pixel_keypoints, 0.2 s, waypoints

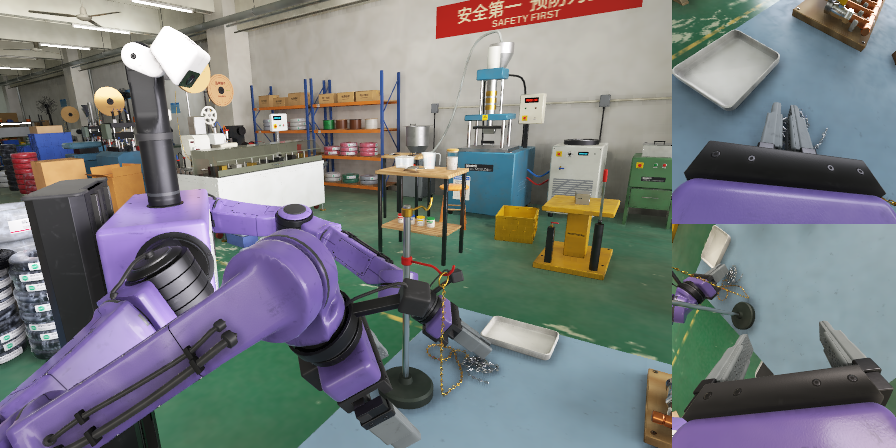R 58 187 445, 49 66 56, 21 53 -82, 94. L 294 249 802, 81 59 -3, -23 27 -94, 11. Camera 494, -4 -96 -26

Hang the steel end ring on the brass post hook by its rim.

R498666501 L596635501645694501643681501
